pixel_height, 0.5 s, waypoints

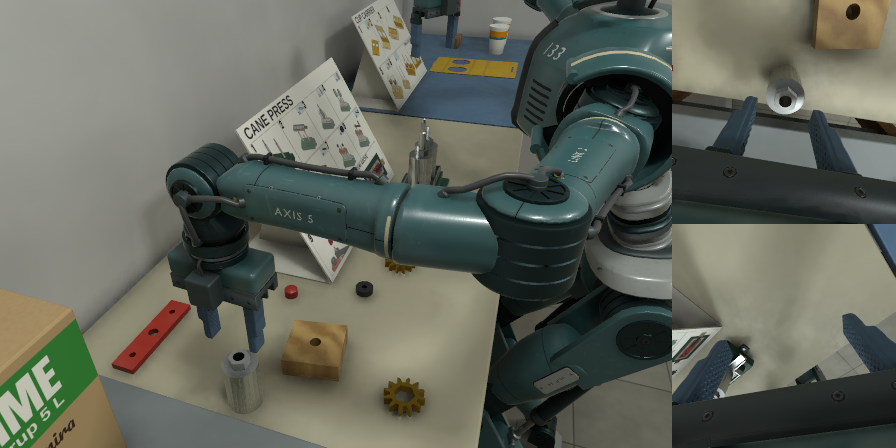R 223 317 1244, -1 100 0, 77 1 64, 110. L -132 448 451, 0 100 0, 92 0 -39, 52. Base. Camera 570, -1 55 84, 100 2 0

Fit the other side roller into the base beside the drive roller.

R432046253 L237355084500500499500 B500500500
